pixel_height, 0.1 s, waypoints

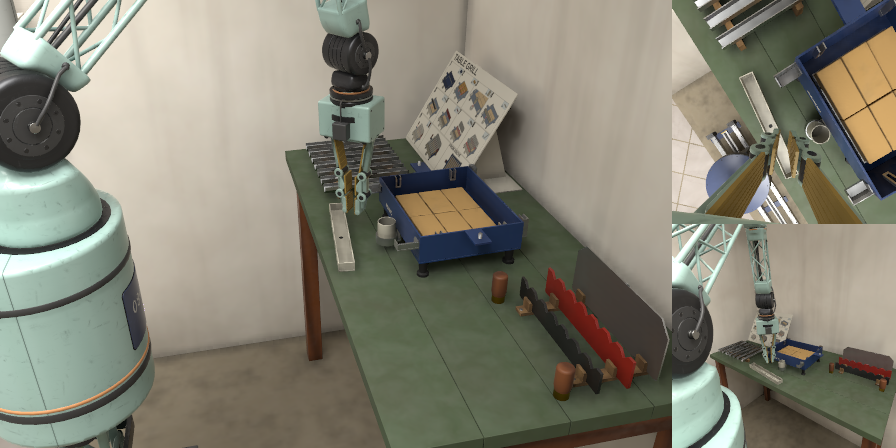R 20 690 1332, 1 100 0, 89 0 -46, 17. Base. Camera 795, -1 49 87, 100 3 0

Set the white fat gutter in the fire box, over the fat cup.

R346202101499482501500 B500500500
